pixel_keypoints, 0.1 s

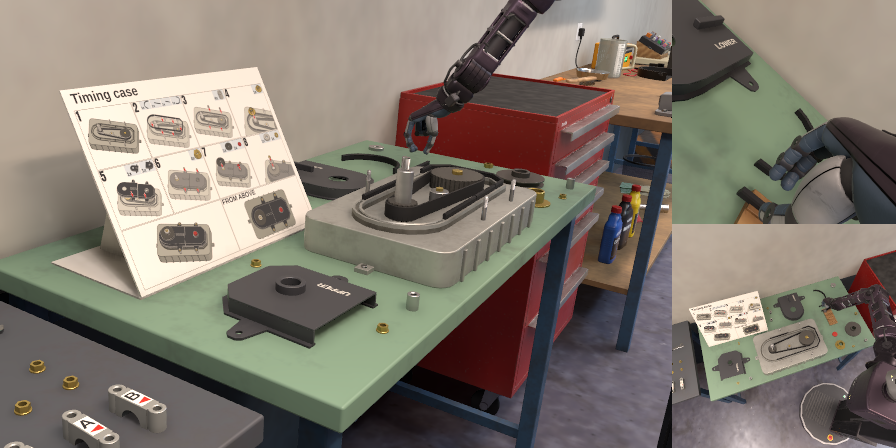R 189 -170 1682, -7 94 33, -85 -23 48, 18, tips 12 24 104, 20 55 105, 5 55 105, -8 33 55, -18 33 50. Base. Camera 455, 7 -94 -33

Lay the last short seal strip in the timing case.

R589317520590396520578392518t500501500i500500500m500500500r500500499l500500500 B500500500
